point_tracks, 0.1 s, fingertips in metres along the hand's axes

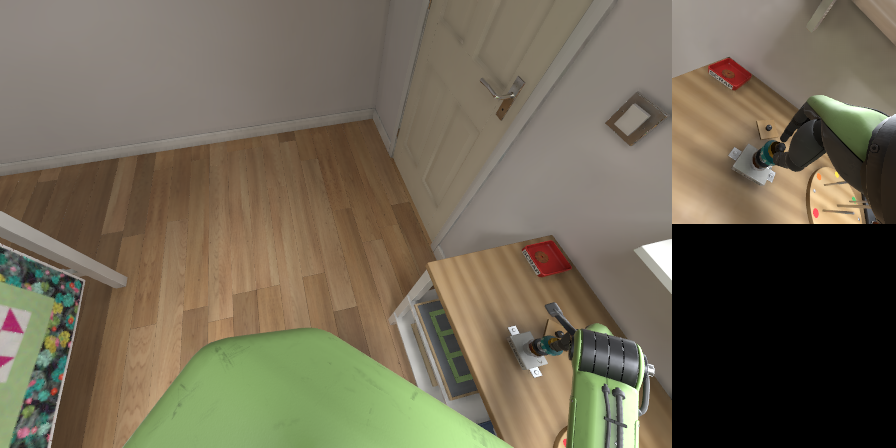R 495 260 596, 0 51 86, 96 -23 14, 10, tips 15 29 124, 15 65 125, 7 44 74, -10 40 66. Base. Camera 789, 0 -51 -86
0: (609.8, 333.5, 0.492)
1: (556.1, 344.4, 0.594)
2: (567.8, 340.4, 0.598)
3 thumb: (0.015, 0.029, 0.124)
4 index: (0.015, 0.065, 0.125)
5 middle: (0.007, 0.044, 0.074)
6 ring: (-0.010, 0.040, 0.066)
base: (0.000, 0.000, 0.000)

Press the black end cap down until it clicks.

0: (609.9, 333.5, 0.492)
1: (557.5, 344.0, 0.593)
2: (566.3, 340.8, 0.597)
3 thumb: (0.015, 0.033, 0.124)
4 index: (0.015, 0.060, 0.125)
5 middle: (0.006, 0.043, 0.074)
